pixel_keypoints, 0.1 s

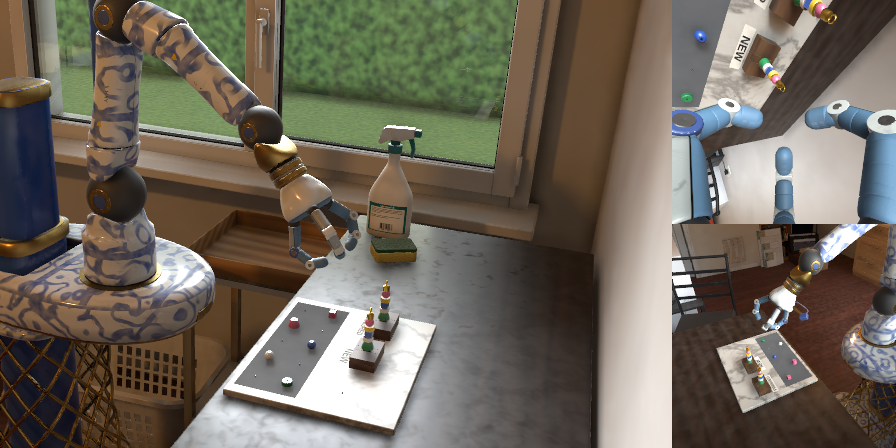R 7 56 1296, 52 85 2, 79 -47 -40, 44, tips 0 -30 132, 25 15 133, -26 15 133. Base. Camera 731, 6 -92 -38

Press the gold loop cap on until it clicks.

done
